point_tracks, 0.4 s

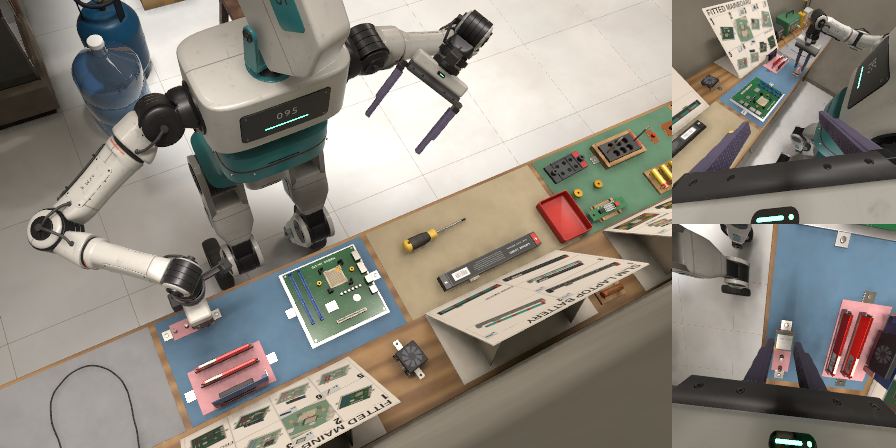R -315 208 1286, -9 41 91, 44 83 -34, 37. L 131 -208 1221, -58 73 35, -81 -56 -18, 128. Base. Camera 1335, 9 -42 -90
0: (192.0, 297.3, 1.178)
1: (195.3, 301.5, 1.296)
2: (204.1, 323.2, 1.277)
10: (429.4, 84.3, 1.178)
11: (367.7, 108.9, 1.207)
12: (420.6, 148.3, 1.234)
base: (0.000, 0.000, 0.000)

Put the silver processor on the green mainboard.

0: (192.6, 298.8, 1.186)
1: (195.5, 303.2, 1.305)
2: (204.2, 324.7, 1.285)
10: (429.3, 84.3, 1.178)
11: (367.6, 108.9, 1.207)
12: (420.6, 148.3, 1.234)
